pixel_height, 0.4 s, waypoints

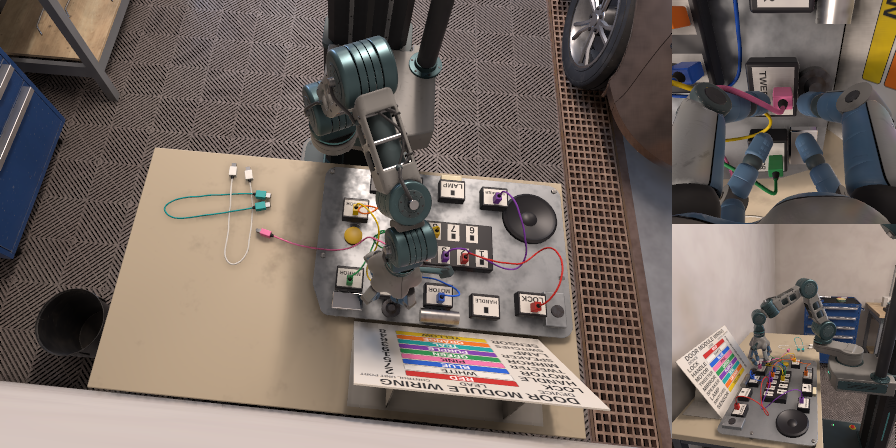R 120 990 258, -5 100 -2, -77 -5 -63, 42, tips 0 -31 158, 30 0 158, 0 30 158, -30 0 157. Base. Camera 1074, 1 93 38, 100 -1 0

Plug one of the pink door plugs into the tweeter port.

R371266162478508497499t500501500i500500500m500499500r500500500 B500500500
